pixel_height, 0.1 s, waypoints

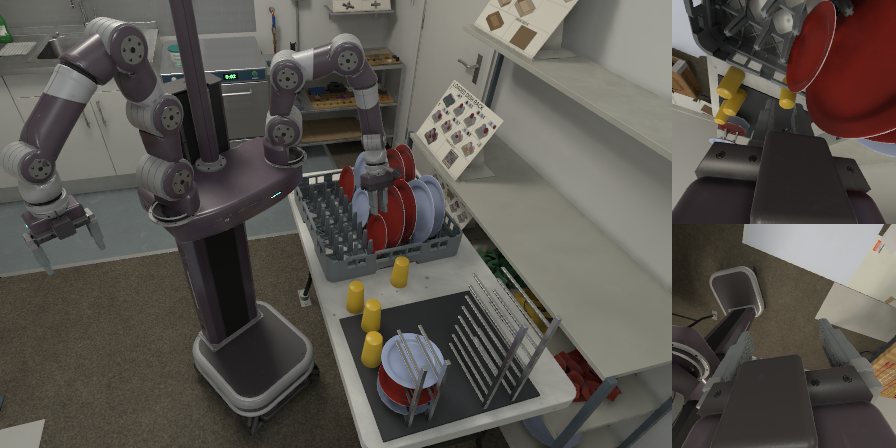R -530 644 644, 0 100 0, -70 -1 -72, 94. L 161 857 1088, 13 93 -34, 85 7 52, 26. Base. Camera 1083, 2 65 76, 100 -3 0

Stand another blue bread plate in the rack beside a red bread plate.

R073254439500500500500 L381222219480486515502 B500500500
